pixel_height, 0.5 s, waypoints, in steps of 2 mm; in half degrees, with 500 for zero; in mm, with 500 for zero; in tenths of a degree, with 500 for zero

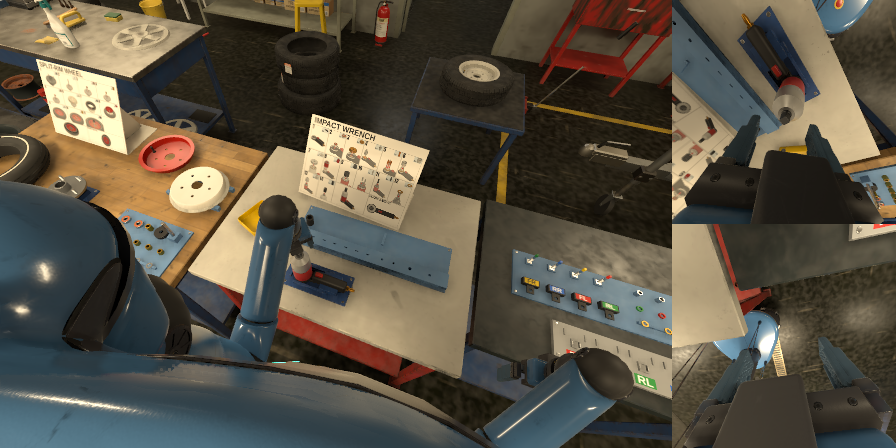R 446 747 53, 0 100 0, 94 0 -34, 94. L -103 684 374, 5 98 18, -91 11 -39, 66. Base. Camera 1723, 1 83 55, 100 -1 0

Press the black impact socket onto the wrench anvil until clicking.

R524382488500500500500 L301222518508510510477 B500500500
